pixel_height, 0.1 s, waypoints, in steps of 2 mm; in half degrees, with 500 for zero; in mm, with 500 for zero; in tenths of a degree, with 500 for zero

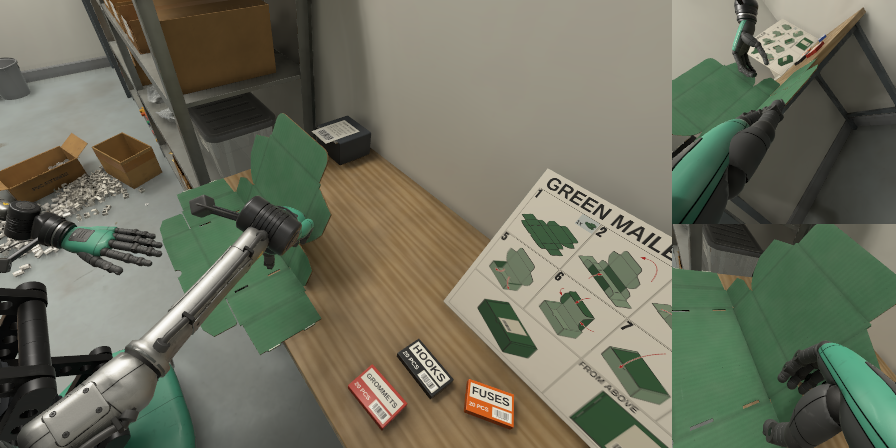R -109 497 415, -19 98 6, 22 -1 97, 44, tips 15 17 124, 21 77 125, 4 76 125, -13 77 122, -27 79 109. L -455 625 457, 46 89 -5, -88 46 11, 28, tips 56 -104 74, 26 -140 101, 4 -154 102, -18 -146 97, -40 -123 85. Base. Camera 1394, 1 72 70, 100 -1 0

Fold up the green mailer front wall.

R269246443500482495499t500500500m500500500r501500500l500501500 L135285361499506493499t500500500i500497496m500501501r500500501l500500500 B500500500
